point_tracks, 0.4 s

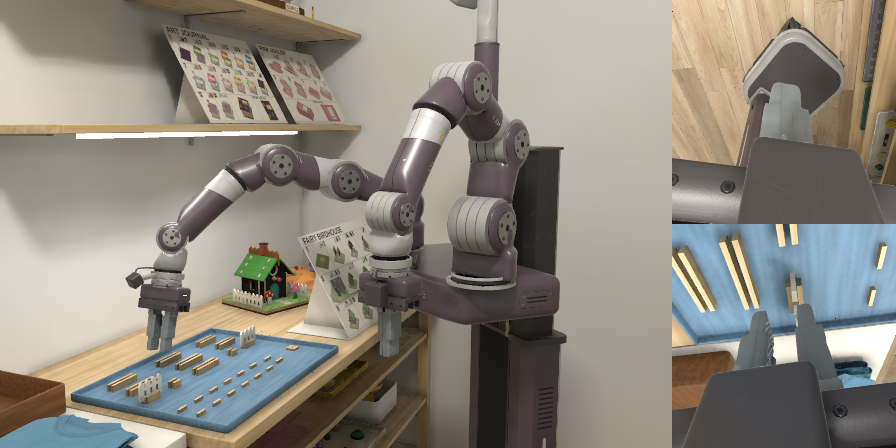R -366 251 1409, -10 99 -7, 93 7 -37, 21. L 88 203 1114, 0 99 14, -75 -9 66, 0. Base. Camera 550, -1 -99 -14
0: (165.2, 286.2, 1.418)
1: (150.2, 342.7, 1.417)
2: (166.8, 345.3, 1.402)
10: (389.0, 275.0, 1.097)
11: (383.5, 345.3, 1.121)
12: (393.2, 347.8, 1.108)
base: (0.000, 0.000, 0.000)

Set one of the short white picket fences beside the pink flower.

0: (156.4, 300.2, 1.383)
1: (141.1, 358.3, 1.381)
2: (157.5, 361.0, 1.364)
10: (389.1, 275.0, 1.097)
11: (383.5, 345.4, 1.121)
12: (393.3, 347.9, 1.108)
